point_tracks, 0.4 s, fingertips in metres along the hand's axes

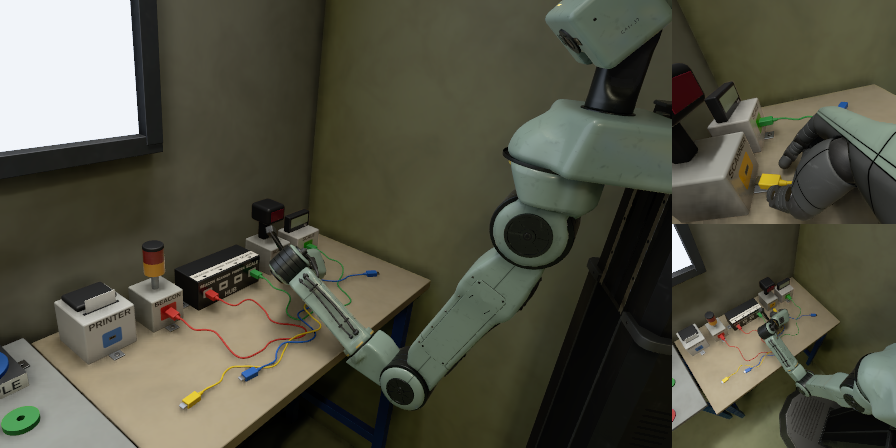R -121 126 1286, -49 33 81, 81 -17 56, 14, tips 20 33 149, 21 80 150, 8 52 90, -13 48 80. Base. Camera 666, 10 -91 -40
0: (310.4, 257.1, 1.190)
1: (285.1, 270.5, 1.277)
2: (295.9, 267.7, 1.296)
3 thumb: (0.020, 0.033, 0.149)
4 index: (0.021, 0.080, 0.150)
5 middle: (0.008, 0.052, 0.090)
6 ring: (-0.013, 0.048, 0.080)
base: (0.000, 0.000, 0.000)

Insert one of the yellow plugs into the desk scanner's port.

0: (308.0, 258.1, 1.199)
1: (284.3, 271.1, 1.288)
2: (292.4, 268.9, 1.303)
3 thumb: (0.020, 0.038, 0.149)
4 index: (0.022, 0.073, 0.150)
5 middle: (0.008, 0.053, 0.089)
